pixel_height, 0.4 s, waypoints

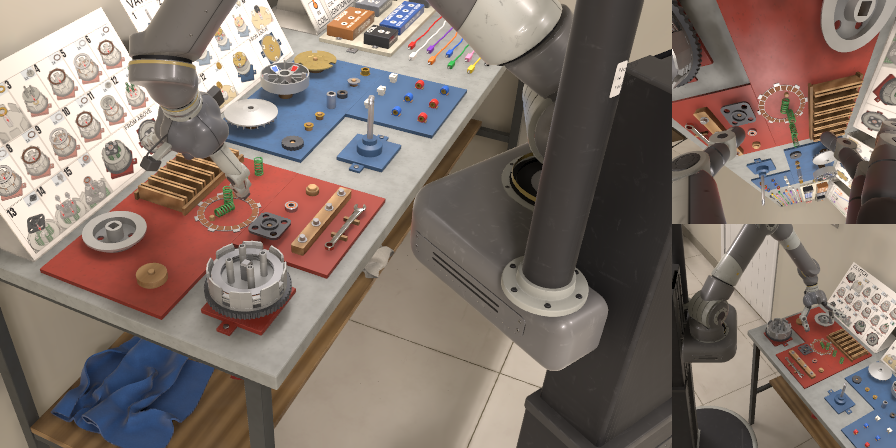R -199 726 1081, 11 90 41, -77 -19 61, 102, tips 0 -65 176, 30 123 159, 0 61 178, -30 122 160. Base. Camera 862, 0 61 79, 100 -1 0

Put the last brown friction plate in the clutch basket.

R211165130500505502485t500510500i500502498m500492500r500503498 B500500500
